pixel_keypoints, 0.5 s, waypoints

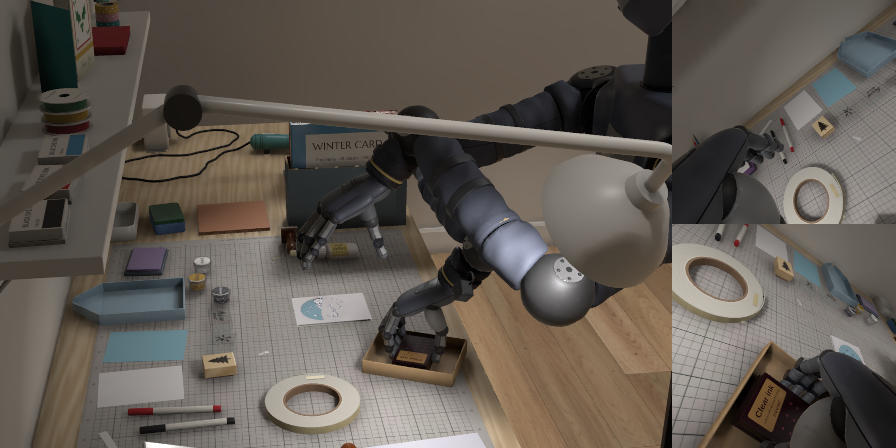R 129 210 1708, 1 91 41, -96 -10 25, 53, tips 15 14 124, 21 82 125, 4 82 125, -12 81 122, -28 78 109. L 12 45 1571, 1 91 41, 99 -6 11, 96, tips 15 12 123, 21 -106 124, 4 -106 125, -13 -107 122, -28 -104 102. Camera 912, -1 -91 -41

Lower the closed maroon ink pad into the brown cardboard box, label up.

R579593500604695499551684501t500489500i500510500m500509500r500510500l500512500 L506432500
